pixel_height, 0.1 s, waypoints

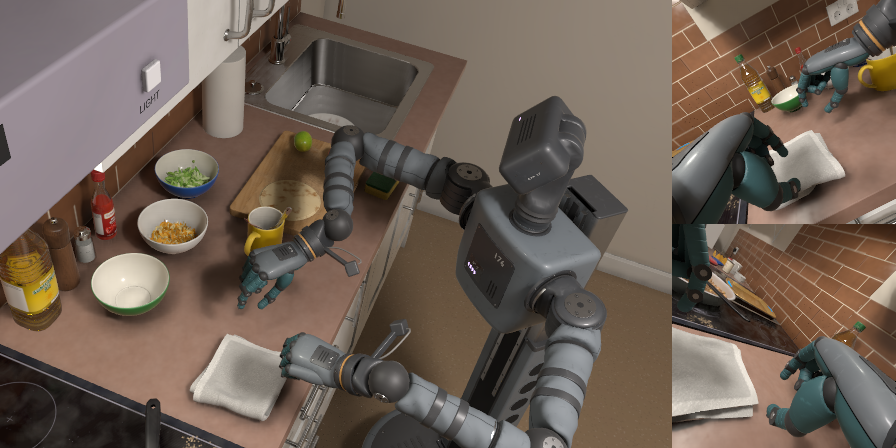R -35 1018 860, -41 87 -27, -73 -49 -47, 21, tips 15 22 124, 15 72 126, 6 43 74, -10 40 66, -21 40 60. L 59 1004 721, -25 90 35, 86 38 -36, 17, tips 15 -24 124, 15 -70 125, 6 -43 74, -10 -40 66, -21 -39 60. Camera 1116, 8 68 73, 99 -12 0

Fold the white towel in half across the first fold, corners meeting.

R252301097500500500499t500500500i500499500m500500500r500501499l500500500 L298356088507499502499t500500500i499500500m500500500r500499500l500500500
